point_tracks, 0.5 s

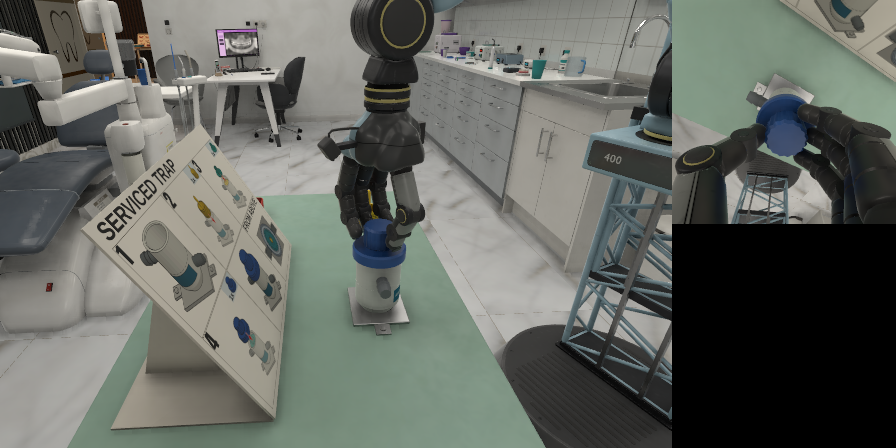R 69 5 607, 1 89 45, -50 -39 78, 43, tips 0 -32 176, 30 24 177, 0 35 178, -30 24 177. Camera 1245, -1 -89 -45
0: (383.8, 148.8, 0.553)
1: (393.3, 234.9, 0.582)
2: (368.7, 218.4, 0.631)
3: (0.000, -0.032, 0.176)
4: (0.030, 0.024, 0.177)
5: (0.000, 0.035, 0.178)
6: (-0.030, 0.024, 0.177)

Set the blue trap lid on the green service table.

0: (382.1, 147.6, 0.554)
1: (395.2, 225.4, 0.606)
2: (363.1, 225.0, 0.609)
3: (0.000, -0.021, 0.173)
4: (0.030, 0.025, 0.177)
5: (0.000, 0.024, 0.176)
